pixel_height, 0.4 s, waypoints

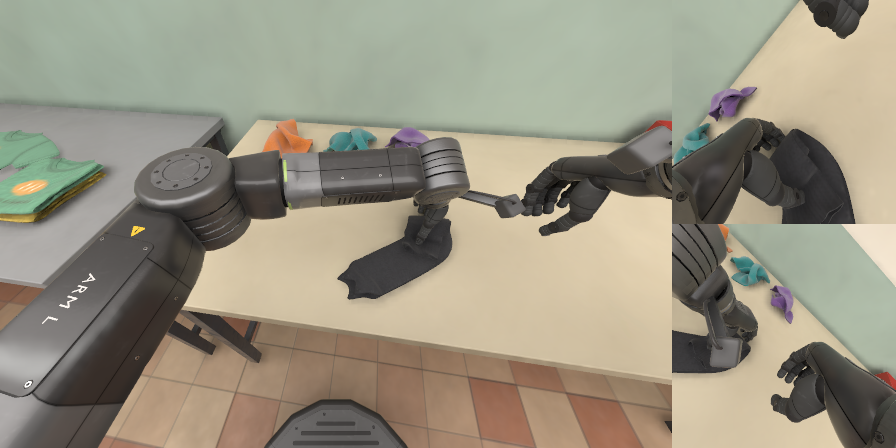R 323 262 241, 0 100 0, 1 0 100, 25, tips 15 27 124, 21 67 125, 4 67 125, -13 68 121, -28 69 110. L 203 383 328, -2 100 -3, -54 -4 -84, 76, tips 15 -1 125, 21 -92 125, 4 -92 125, -13 -93 122, -28 -94 108. Base. Head 0 34. Camera 399, 0 75 66, 100 0 0

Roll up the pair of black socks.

R539217137t500499501i500501500m500500500l500500500 L425226014500500500477t500489500i500516500m500514500r500515500l500514502 B500500500 E500500
